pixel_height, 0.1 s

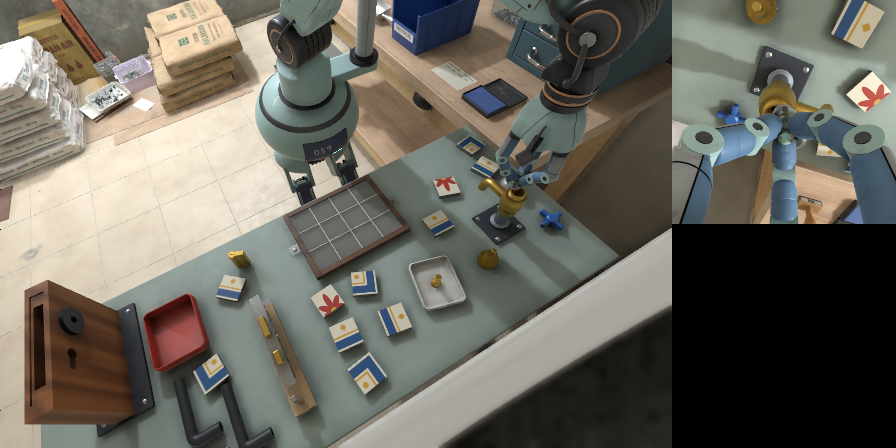R 283 462 370, 2 100 -2, -34 3 94, 6, tips 0 -10 146, 10 6 146, -9 5 146. Base. Camera 642, -7 85 53, 100 9 0

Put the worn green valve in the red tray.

R494178192488511490494t500515491i481489487m519489487 B500500500
